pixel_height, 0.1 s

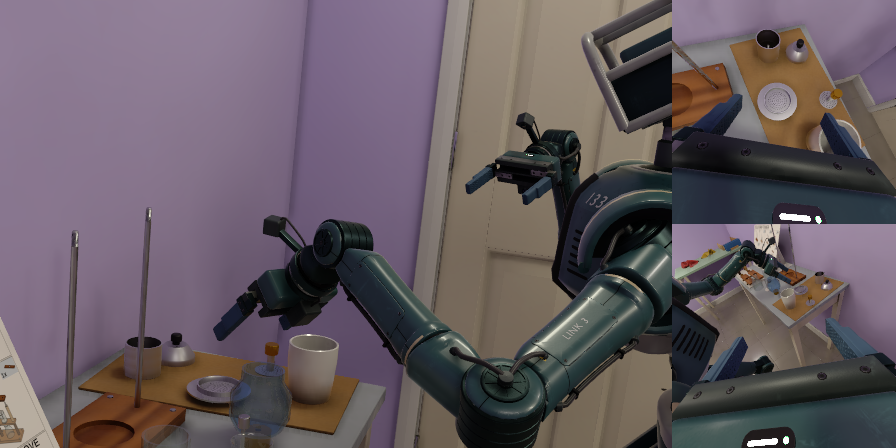R 315 214 1533, -63 39 -67, -72 3 70, 110. L -74 386 1168, -51 72 47, 70 4 71, 110. Base. Camera 515, 2 19 98, 99 -10 0

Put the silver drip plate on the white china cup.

L237347088493504489500 B500500500
